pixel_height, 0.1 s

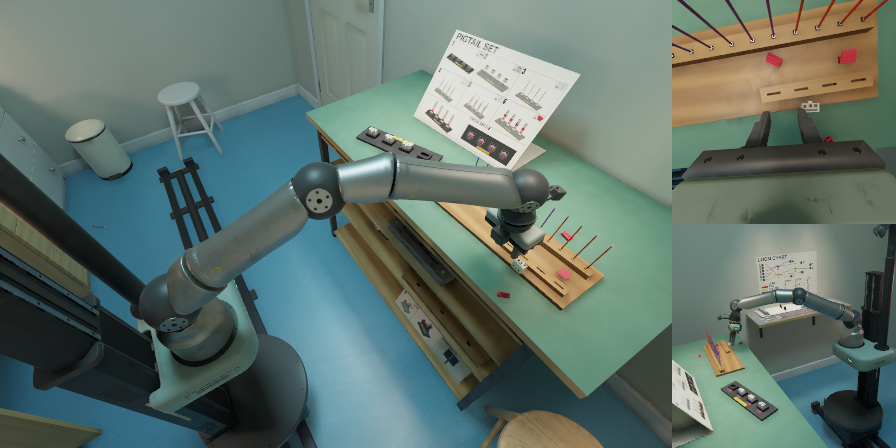R 356 636 432, 24 96 13, 46 1 -89, 38. Base. Camera 697, -6 77 64, 100 8 0

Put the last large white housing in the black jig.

R516257056499503501500
